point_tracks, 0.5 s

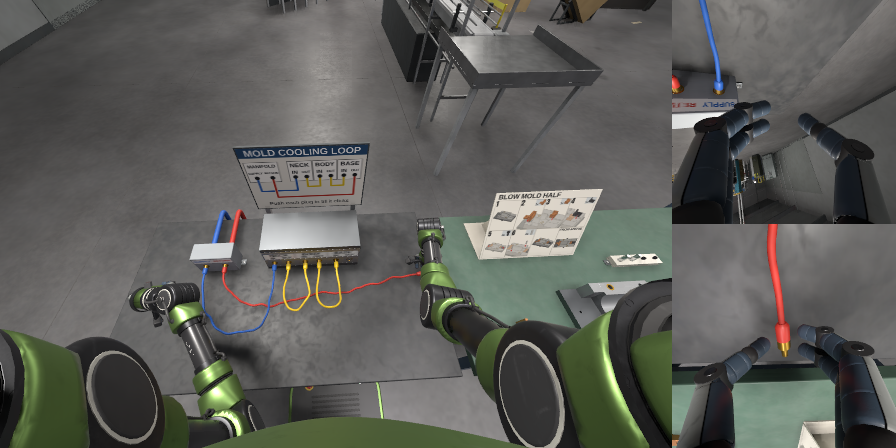R 351 192 1010, 8 53 85, -15 -83 53, 30, tips 0 -24 145, 12 23 147, -12 23 147. L -572 210 785, -50 6 87, -85 14 -50, 30, tips 0 24 145, 12 -23 147, -12 -23 147. Base. Camera 977, 0 -57 -82
0: (427.9, 258.0, 0.908)
1: (423.0, 275.7, 0.996)
2: (418.9, 264.3, 1.023)
3: (0.000, -0.024, 0.145)
4: (0.012, 0.023, 0.147)
5: (-0.012, 0.023, 0.147)
10: (149.2, 296.6, 0.681)
11: (145.2, 291.2, 0.772)
12: (164.5, 286.9, 0.797)
13: (0.000, 0.024, 0.145)
14: (0.012, -0.023, 0.147)
15: (-0.012, -0.023, 0.147)
base: (0.000, 0.000, 0.000)

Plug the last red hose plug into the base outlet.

0: (426.4, 260.2, 0.923)
1: (421.7, 277.4, 1.011)
2: (417.7, 266.2, 1.038)
10: (149.2, 296.6, 0.681)
11: (145.3, 291.2, 0.772)
12: (164.5, 286.9, 0.797)
